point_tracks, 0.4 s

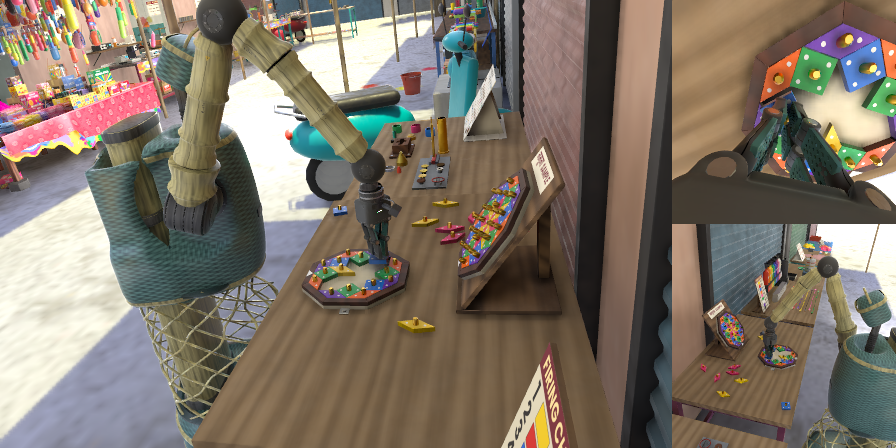R 111 65 1388, 14 90 41, -84 32 -43, 6. Base. Camera 707, -15 -90 -41
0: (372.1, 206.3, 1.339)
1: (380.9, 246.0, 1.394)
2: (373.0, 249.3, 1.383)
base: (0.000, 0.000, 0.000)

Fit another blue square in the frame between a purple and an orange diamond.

0: (373.7, 210.1, 1.344)
1: (381.6, 249.9, 1.397)
2: (375.5, 252.5, 1.389)
